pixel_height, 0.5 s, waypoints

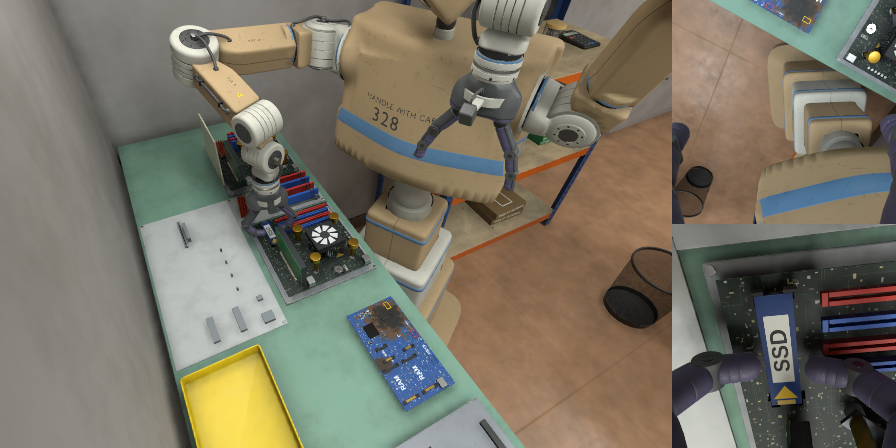R -137 705 662, -1 100 -2, 94 1 34, 26, tips 0 -22 129, 0 20 129. L 214 367 502, 0 100 0, -85 0 53, 126, tips 0 75 146, 0 -74 147. Base. Camera 719, 2 71 71, 100 -3 0

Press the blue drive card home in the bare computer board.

R269231017502485499502t500500501i500501501 L463165352
